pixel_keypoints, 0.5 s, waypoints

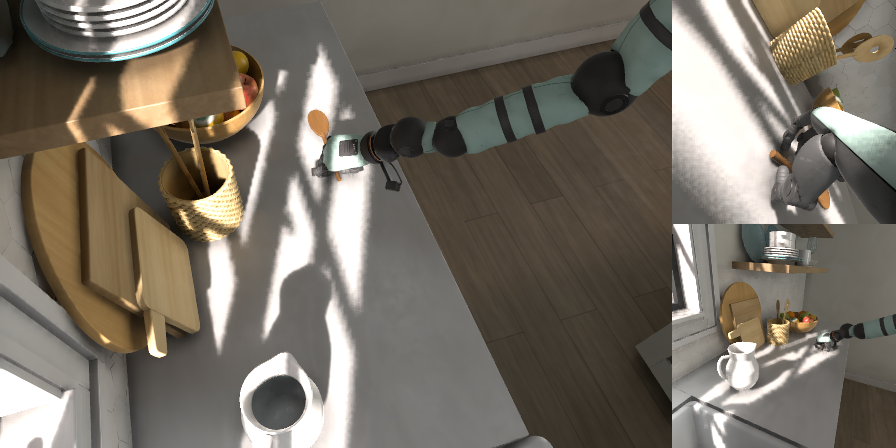R -3 -117 1098, -15 15 98, -99 -2 -15, 11, tips 15 28 108, 22 65 110, 5 44 74, -11 40 66, -27 37 59. Base. Camera 860, 0 -54 -84

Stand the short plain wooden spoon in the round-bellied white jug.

R506399501502421501493421502t501505500i500491500m500500500r500500500l500500500
